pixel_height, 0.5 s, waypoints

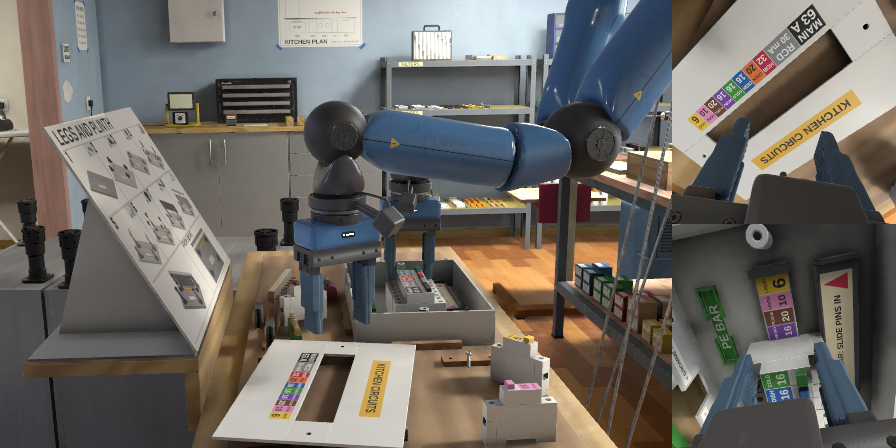R 117 337 1223, -1 100 0, 100 1 5, 52. L -1 300 883, 0 100 0, 86 0 51, 59. Base. Camera 414, 0 20 98, 100 1 0

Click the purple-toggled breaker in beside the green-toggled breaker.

R407261092499500499500 L338316114 B500499500
